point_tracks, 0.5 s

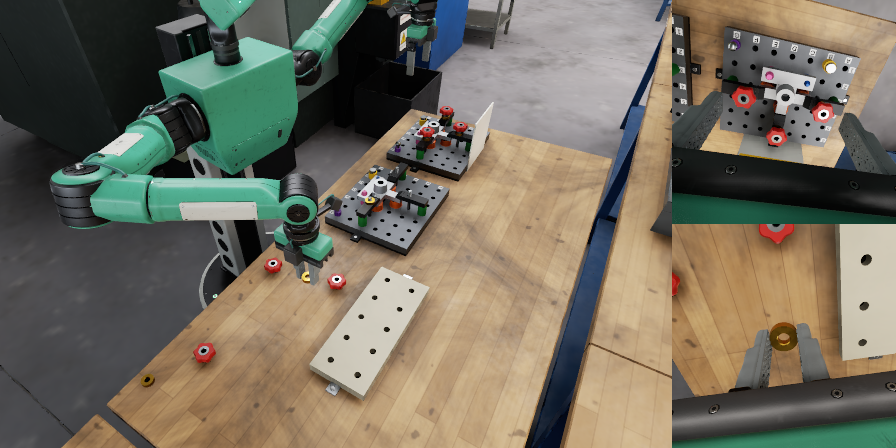R -60 108 910, 4 74 67, 84 34 -42, 24. L 252 -492 1320, 3 74 67, 51 -59 62, 110. Base. Camera 824, -4 -74 -67
0: (301.6, 233.4, 0.829)
1: (298.1, 270.1, 0.920)
2: (315.2, 278.4, 0.901)
10: (421.1, 21.7, 1.239)
11: (425.2, 55.5, 1.361)
12: (408.6, 70.7, 1.280)
base: (0.000, 0.000, 0.000)

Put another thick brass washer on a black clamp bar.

0: (341.3, 200.4, 0.899)
1: (339.1, 239.4, 0.984)
2: (346.6, 242.5, 0.976)
10: (421.1, 21.6, 1.239)
11: (425.2, 55.4, 1.361)
12: (408.6, 70.6, 1.280)
